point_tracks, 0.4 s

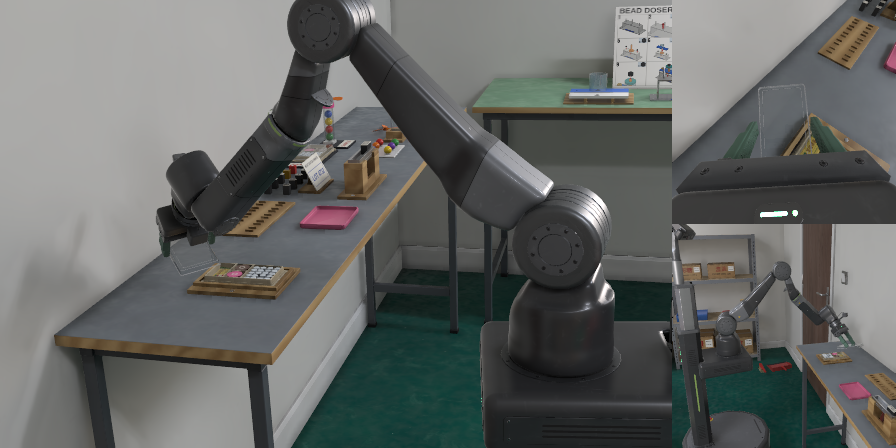R -267 35 1687, -19 47 86, 90 -26 34, 75. Base. Camera 622, -5 -95 -31
0: (190.9, 209.9, 1.584)
1: (162.1, 249.2, 1.671)
2: (212.1, 235.1, 1.704)
base: (0.000, 0.000, 0.000)

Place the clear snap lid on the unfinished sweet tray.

0: (222.0, 203.2, 1.590)
1: (183.8, 249.6, 1.655)
2: (226.5, 232.2, 1.708)
